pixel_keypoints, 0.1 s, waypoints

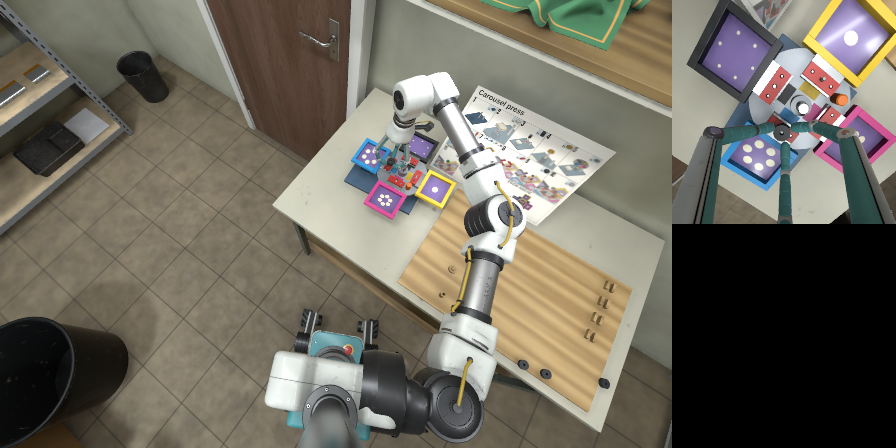R 185 -212 994, 0 36 93, -43 84 -32, 28, tips 0 -23 198, 18 9 199, -15 11 199. Base. Camera 958, 0 -36 -93

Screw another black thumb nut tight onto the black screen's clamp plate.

R561365474557391477552408477t500500500i500500500m501500500 B500500500
